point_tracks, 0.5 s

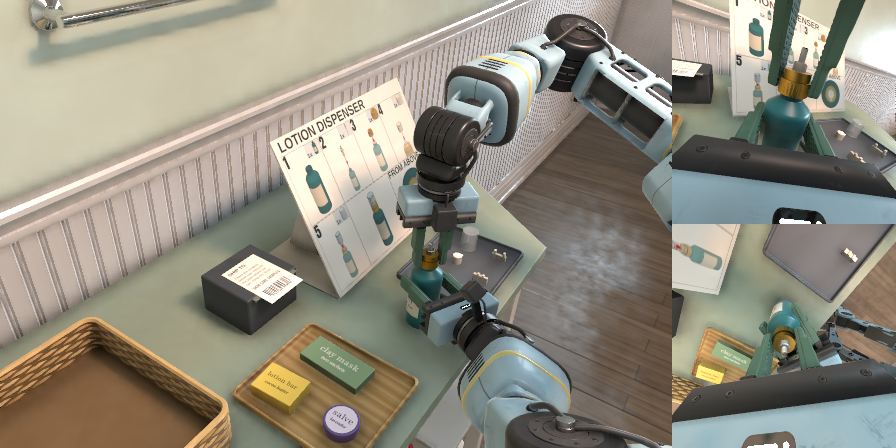R 148 51 892, -2 83 55, 99 -7 15, 30. L 143 90 928, -47 -50 73, 88 -25 40, 50. Base. Camera 664, 2 -84 -55
0: (437.8, 190.0, 0.826)
1: (413.2, 256.5, 0.888)
2: (443.5, 254.0, 0.896)
10: (468.1, 323.4, 0.841)
11: (438.5, 271.7, 0.942)
12: (403.6, 283.9, 0.914)
base: (0.000, 0.000, 0.000)

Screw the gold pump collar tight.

0: (437.4, 190.6, 0.826)
1: (415.7, 256.0, 0.891)
2: (440.7, 255.6, 0.894)
10: (468.1, 323.8, 0.841)
11: (435.9, 273.0, 0.941)
12: (405.9, 283.6, 0.916)
